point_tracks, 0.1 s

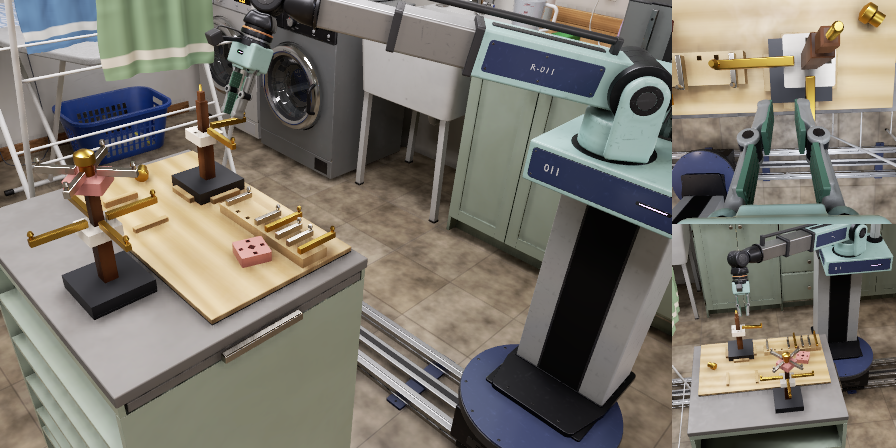R -207 -234 1196, -34 91 23, -69 -41 60, 20. Base. Camera 635, 4 -85 -53
0: (251.0, 49.4, 1.169)
1: (238.4, 110.3, 1.185)
2: (226.8, 104.6, 1.208)
base: (0.000, 0.000, 0.000)

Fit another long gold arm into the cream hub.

0: (269.3, 66.8, 1.119)
1: (259.0, 130.7, 1.140)
2: (246.5, 124.4, 1.164)
